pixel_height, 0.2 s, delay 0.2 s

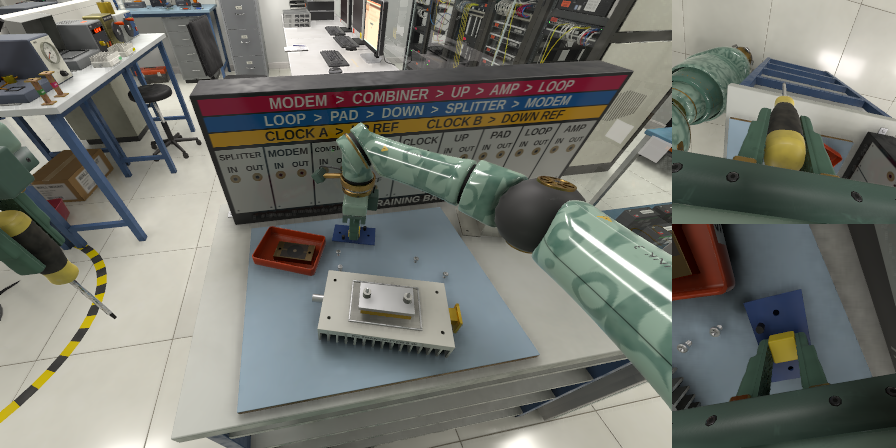R 44 457 450, 0 100 0, 14 0 99, 25. L -327 228 193, 0 100 0, -16 1 99, 29. Base. Head -7 44. Camera 492, 0 70 72, 100 0 0

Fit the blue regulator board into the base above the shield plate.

R354223053500500500475 L036249265500500500471 B500500500
